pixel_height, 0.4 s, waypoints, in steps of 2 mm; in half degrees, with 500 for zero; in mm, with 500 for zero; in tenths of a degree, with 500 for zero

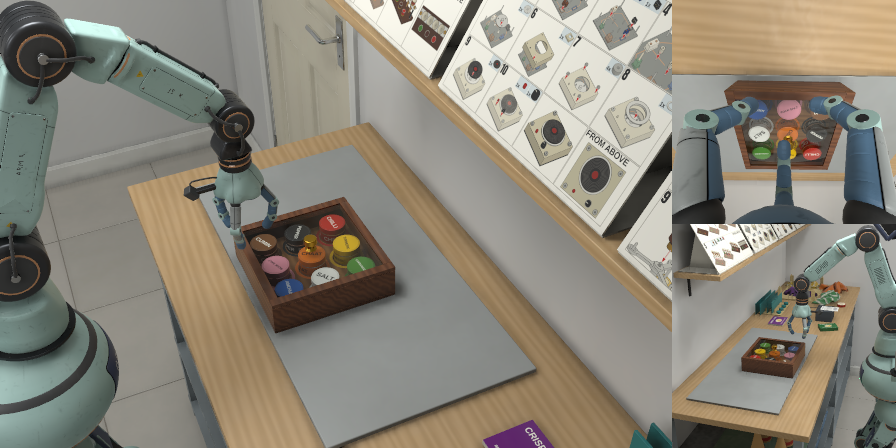R -221 999 1249, 0 100 0, 11 0 99, 66, tips 0 -41 147, 36 20 147, -36 21 146. Base. Camera 2052, -3 62 78, 100 5 0

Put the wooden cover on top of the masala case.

done
